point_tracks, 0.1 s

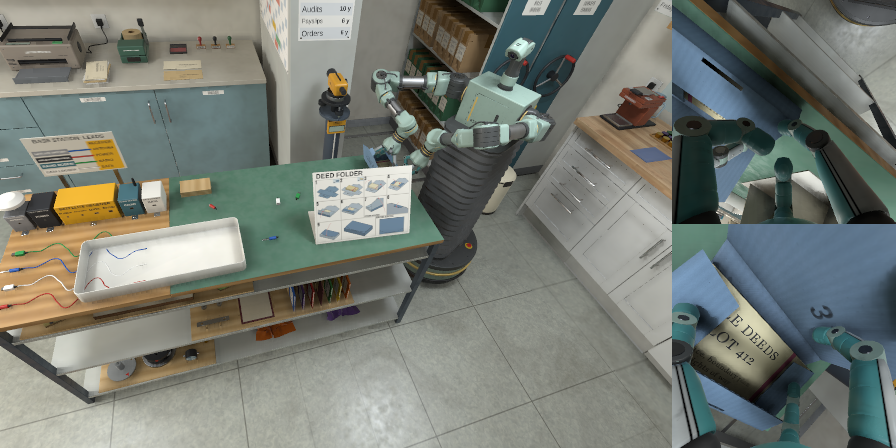R 217 -315 1796, -51 62 59, -58 -76 30, 124, tips 0 -99 137, 38 23 147, -49 45 149. L 351 -249 1764, -45 57 69, 89 36 28, 10, tips 0 0 147, 17 -10 108, -16 -10 108. Base. Camera 1162, 10 -66 -74
0: (392.1, 143.1, 1.725)
1: (386.6, 171.1, 1.775)
2: (369.1, 151.1, 1.817)
3: (0.000, -0.099, 0.137)
4: (0.038, 0.023, 0.147)
5: (-0.049, 0.045, 0.149)
10: (420.1, 156.4, 1.681)
11: (407.8, 174.3, 1.768)
12: (402.8, 172.0, 1.760)
13: (0.000, 0.000, 0.147)
14: (0.017, -0.010, 0.108)
15: (-0.016, -0.010, 0.108)
base: (0.000, 0.000, 0.000)

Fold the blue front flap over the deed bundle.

0: (392.1, 143.2, 1.725)
1: (386.6, 171.2, 1.775)
2: (369.1, 151.1, 1.818)
4: (0.038, 0.022, 0.147)
5: (-0.055, 0.040, 0.148)
10: (420.9, 158.8, 1.682)
11: (406.7, 175.5, 1.769)
12: (402.0, 172.5, 1.760)
13: (0.000, 0.001, 0.147)
14: (0.016, -0.010, 0.108)
